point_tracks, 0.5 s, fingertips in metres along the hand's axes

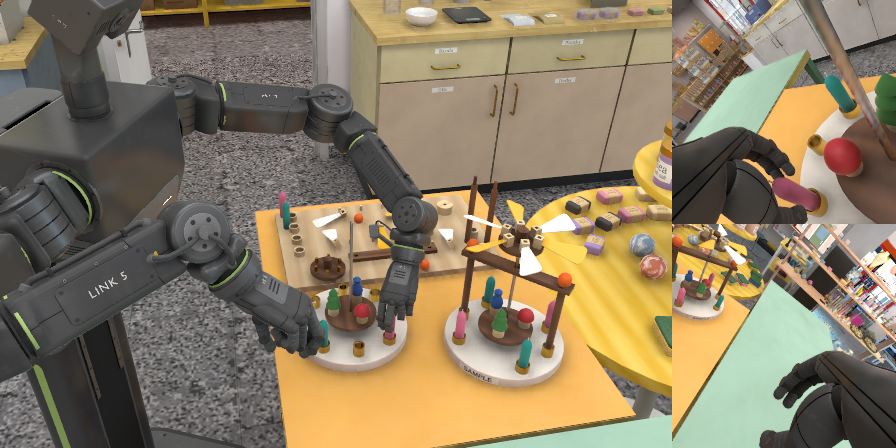R -61 152 808, 0 83 55, 100 5 -8, 30, tips 12 18 104, 20 61 105, 6 60 105, -8 34 55, -18 33 50. L 103 181 1223, 1 84 55, 35 -52 78, 28, tips 12 -19 104, 20 -59 105, 5 -60 105, -8 -35 51, -18 -34 46. Base. Camera 909, -1 -83 -56
0: (282.1, 268.1, 0.741)
1: (267.1, 342.9, 0.810)
2: (306.4, 345.4, 0.806)
3 thumb: (0.012, 0.018, 0.104)
4 index: (0.020, 0.061, 0.105)
5 middle: (0.006, 0.060, 0.105)
6 ring: (-0.008, 0.034, 0.055)
7 little: (-0.018, 0.033, 0.050)
10: (391.7, 267.6, 1.158)
11: (393.0, 310.2, 1.242)
12: (385.8, 326.2, 1.205)
13 thumb: (0.012, -0.019, 0.104)
14 index: (0.020, -0.059, 0.105)
15 middle: (0.005, -0.060, 0.105)
16 ring: (-0.008, -0.035, 0.051)
17 little: (-0.018, -0.034, 0.046)
base: (0.000, 0.000, 0.000)

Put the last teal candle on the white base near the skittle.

0: (282.3, 268.5, 0.741)
1: (267.2, 343.2, 0.810)
2: (306.7, 345.7, 0.806)
4 index: (0.020, 0.060, 0.105)
6 ring: (-0.009, 0.034, 0.055)
7 little: (-0.017, 0.033, 0.050)
10: (391.6, 253.7, 1.149)
11: (392.9, 297.4, 1.234)
12: (385.7, 313.3, 1.196)
13 thumb: (0.012, -0.019, 0.105)
16 ring: (-0.008, -0.034, 0.055)
17 little: (-0.018, -0.033, 0.050)
